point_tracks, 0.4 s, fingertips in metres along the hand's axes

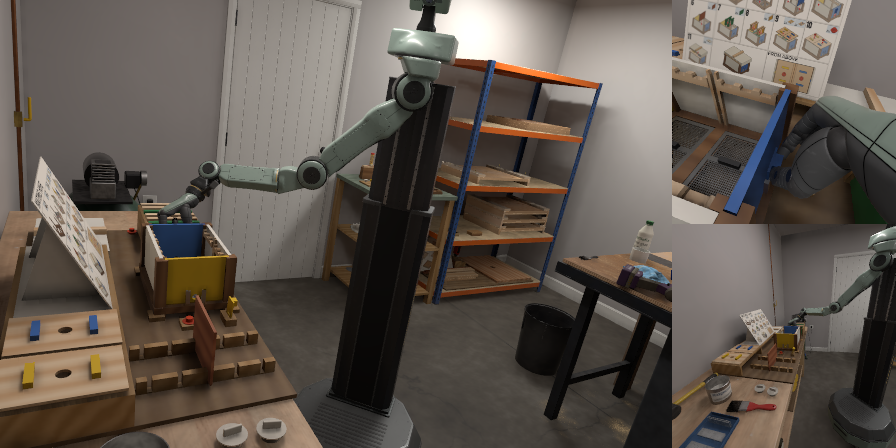R -506 58 1517, 6 99 -11, -89 0 -45, 5, tips 20 39 148, 21 72 150, 8 53 76, -13 51 68. Base. Camera 679, 15 -94 -29
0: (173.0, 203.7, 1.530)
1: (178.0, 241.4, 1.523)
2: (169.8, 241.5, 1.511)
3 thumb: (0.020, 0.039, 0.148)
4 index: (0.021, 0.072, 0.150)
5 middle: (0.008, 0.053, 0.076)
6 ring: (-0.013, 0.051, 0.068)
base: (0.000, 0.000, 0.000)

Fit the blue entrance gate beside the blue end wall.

0: (173.0, 205.7, 1.533)
1: (177.3, 243.3, 1.523)
2: (170.7, 243.4, 1.514)
3 thumb: (0.021, 0.055, 0.143)
4 index: (0.024, 0.056, 0.144)
5 middle: (0.008, 0.053, 0.077)
6 ring: (-0.013, 0.050, 0.068)
